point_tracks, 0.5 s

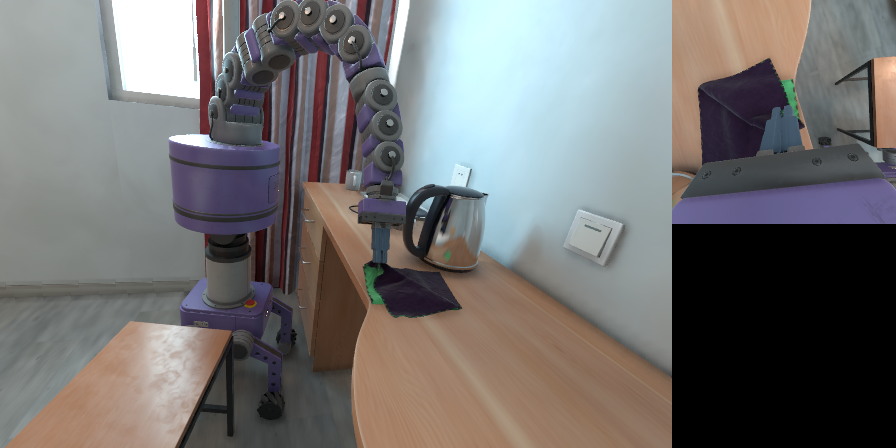R 94 72 653, -5 99 -13, -99 -7 -14, 3. Base. Camera 1118, 11 -93 -35
0: (380.7, 201.9, 0.669)
1: (384.1, 256.8, 0.655)
2: (373.6, 256.2, 0.652)
base: (0.000, 0.000, 0.000)

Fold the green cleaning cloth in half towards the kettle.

0: (375.9, 216.0, 0.700)
1: (379.4, 268.7, 0.686)
2: (368.7, 268.2, 0.683)
